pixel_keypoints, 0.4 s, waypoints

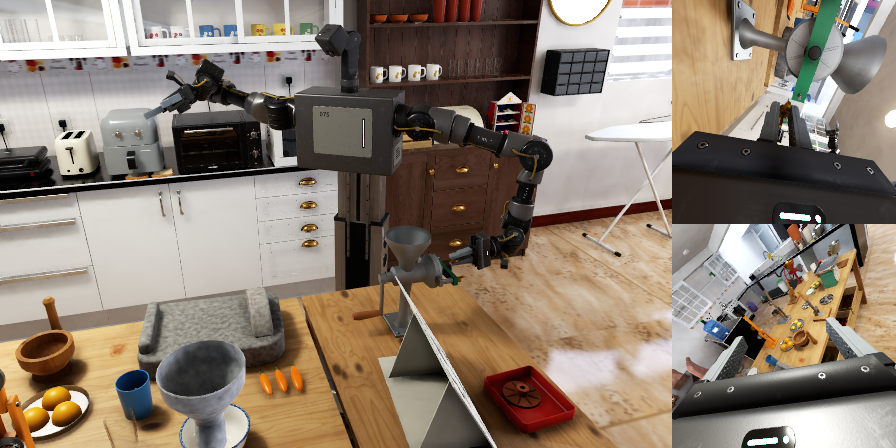R -581 -368 1612, -54 53 -65, -70 15 70, 110. L 379 113 1609, -95 28 -17, -17 -87 -45, 14. Base. Camera 926, -1 -91 -41

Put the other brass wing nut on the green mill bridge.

R348309500 L646540495612543492612551488 B500500500
